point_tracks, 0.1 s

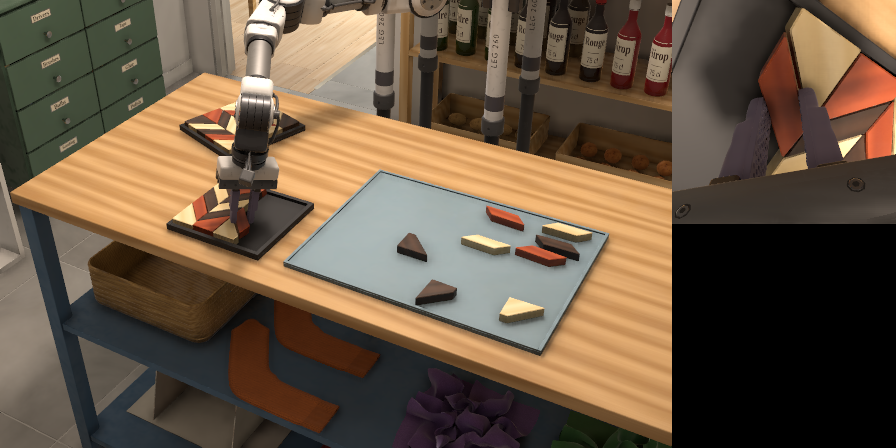R -183 -16 1750, -16 84 52, -95 1 -30, 23. Base. Camera 1009, -2 -82 -56
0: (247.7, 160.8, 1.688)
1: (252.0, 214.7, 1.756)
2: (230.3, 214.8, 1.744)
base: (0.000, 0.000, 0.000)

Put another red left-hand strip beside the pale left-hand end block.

0: (247.7, 161.7, 1.689)
1: (249.6, 215.5, 1.756)
2: (232.8, 215.6, 1.746)
